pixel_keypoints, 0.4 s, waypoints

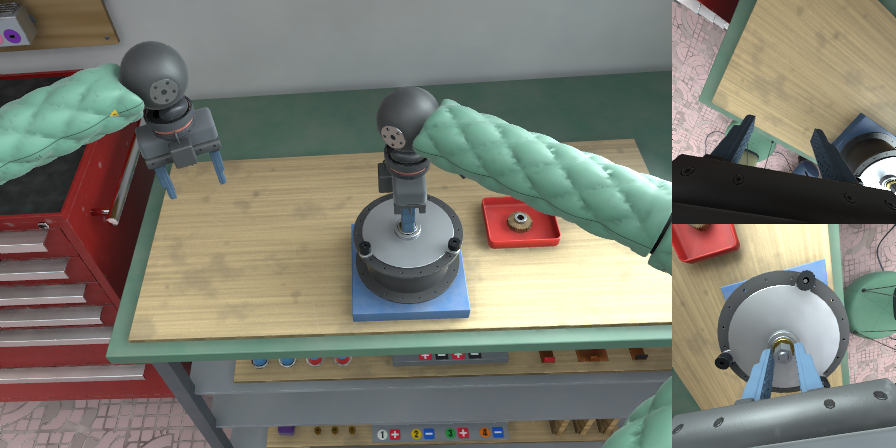R 117 -11 977, 8 63 77, -2 78 -63, 26. L -224 -66 959, 9 63 77, 94 -31 15, 70. Camera 930, -8 -63 -77

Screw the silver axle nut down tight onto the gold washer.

R572412501559478497582500504 L338352500
